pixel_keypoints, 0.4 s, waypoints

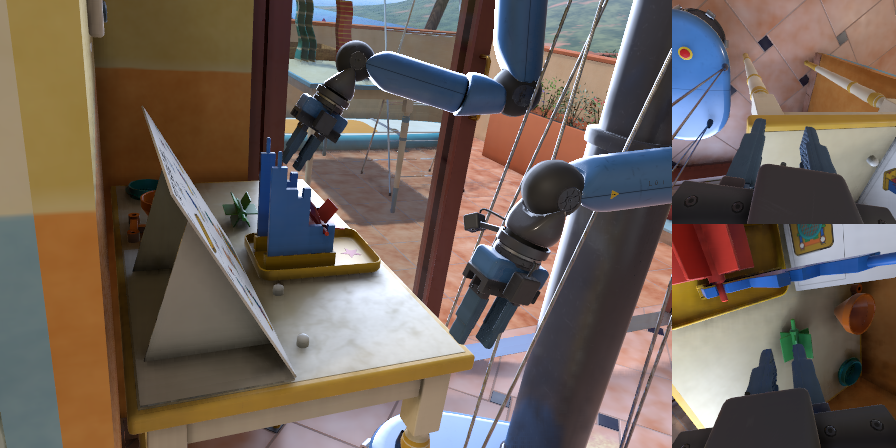R -85 -125 1088, -55 82 17, -77 -42 -47, 20. L 190 152 769, -38 88 30, -87 -22 -44, 38. Base. Camera 471, 9 -92 -39

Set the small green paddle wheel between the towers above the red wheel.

R452367554429446554413433556 L676551500 B500500500
